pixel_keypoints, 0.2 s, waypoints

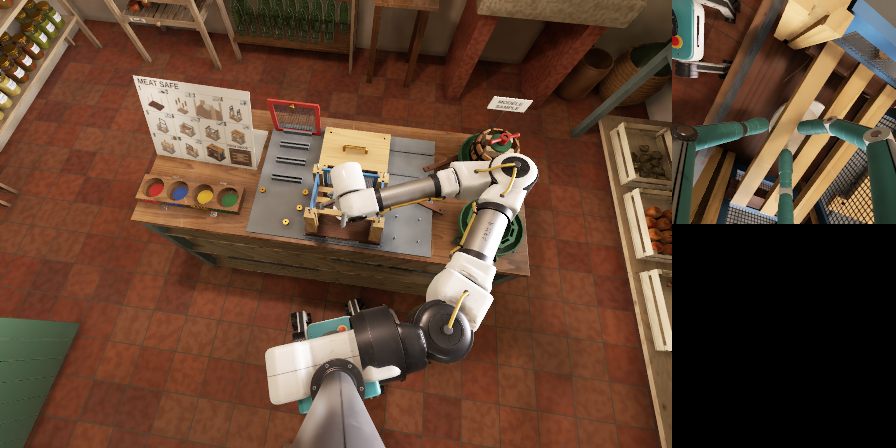R 31 -39 1032, 0 23 97, 14 -96 23, 34, tips 0 -25 199, 18 13 198, -18 13 198. Base. Camera 1070, 0 -36 -93

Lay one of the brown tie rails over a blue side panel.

R509465498507495497509468499t500500500i503500501m498500501 B500500500
